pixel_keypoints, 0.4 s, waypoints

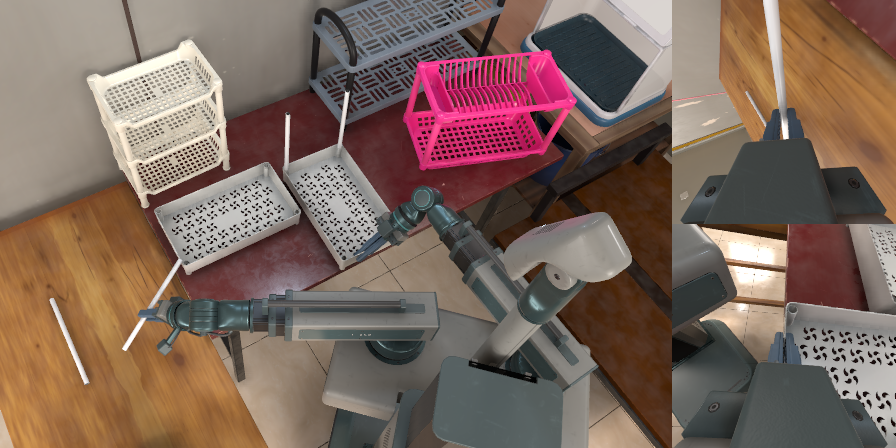R 63 83 1620, -69 61 40, -49 -79 36, 2. L -456 220 1480, -73 10 68, 62 52 59, 10. Camera 2214, 9 -51 -85

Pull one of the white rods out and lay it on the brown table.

R556505500524549501522542499 L326650498304675490297669495
